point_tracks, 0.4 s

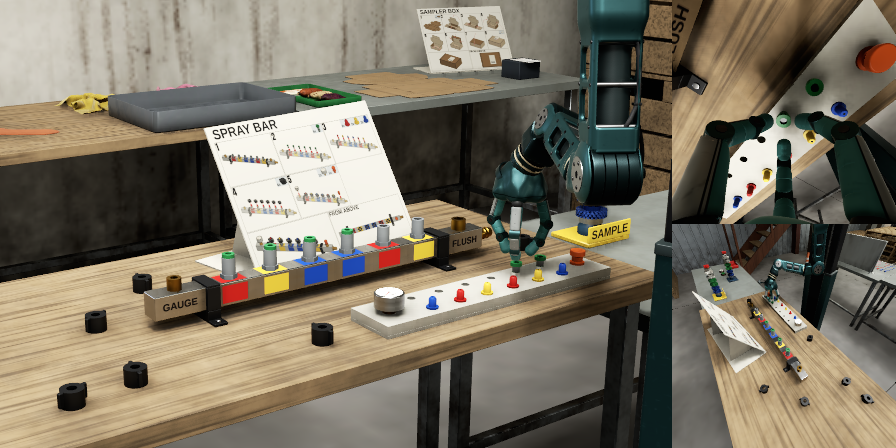R 323 43 1908, 0 96 29, 69 21 -69, 30, tips 0 -23 152, 20 12 153, -20 12 152. Base. Camera 647, 0 -96 -28
0: (519.7, 182.1, 1.874)
1: (505.1, 244.2, 1.925)
2: (527.9, 250.5, 1.890)
3: (0.000, -0.023, 0.152)
4: (0.020, 0.012, 0.153)
5: (-0.020, 0.012, 0.152)
base: (0.000, 0.000, 0.000)

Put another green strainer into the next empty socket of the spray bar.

0: (519.1, 193.3, 1.879)
1: (506.7, 255.5, 1.928)
2: (525.1, 260.7, 1.900)
3: (0.000, -0.018, 0.152)
4: (0.016, 0.009, 0.153)
5: (-0.016, 0.010, 0.152)
